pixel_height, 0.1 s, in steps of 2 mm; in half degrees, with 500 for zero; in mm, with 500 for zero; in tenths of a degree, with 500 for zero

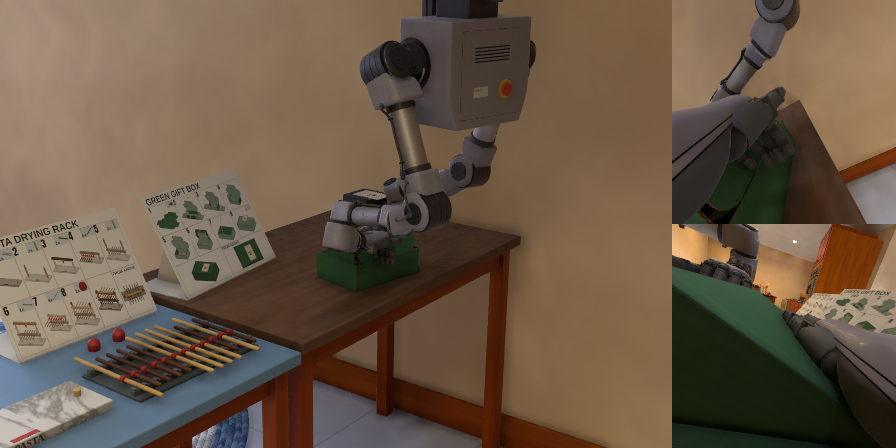R 106 861 2581, -13 80 -58, -80 -43 -42, 29, tips 56 104 74, 30 143 97, 5 153 102, -20 143 100, -44 122 85. L 145 826 2426, 40 86 32, -48 50 -72, 0, tips 55 -104 74, 21 -55 125, 5 -55 126, -11 -55 122, -30 -57 108. Base. Camera 1707, 0 28 96, 100 0 0

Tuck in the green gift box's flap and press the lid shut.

R374263414506500503499t500500501i500499501r502484513l500500500 L389262440501501501501t500500500i500499500m500500500r500500500l500499501 B500500500
